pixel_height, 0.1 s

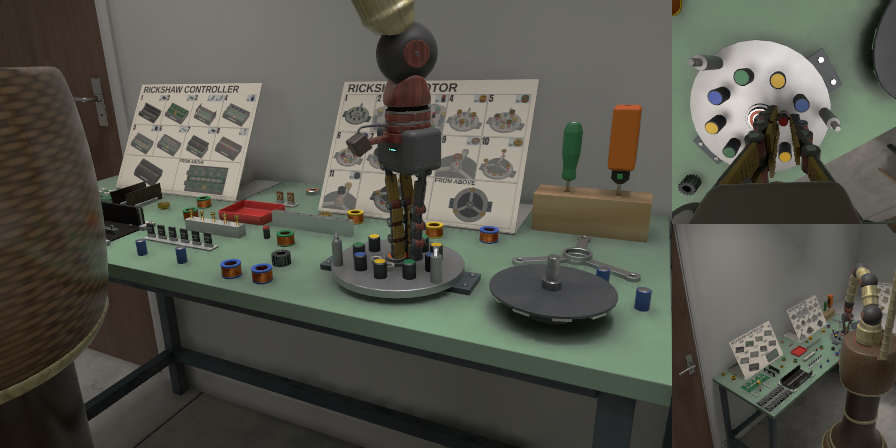R 95 303 771, 0 100 0, 48 0 -88, 15. Base. Camera 361, -2 32 95, 100 5 0

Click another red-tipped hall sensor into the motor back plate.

R406231079500500500500
